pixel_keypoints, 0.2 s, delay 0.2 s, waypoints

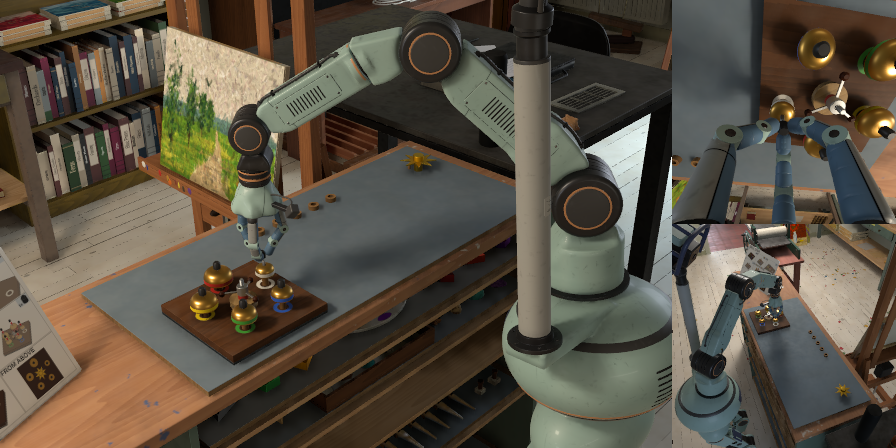R -144 50 1687, 3 87 50, -93 20 -30, 10, tips 0 -14 146, 12 7 146, -10 5 147. Base. Camera 1877, -3 -87 -49

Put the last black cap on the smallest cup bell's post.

R422459502432540501422543503t500504498i496496498m505497497 B500501500
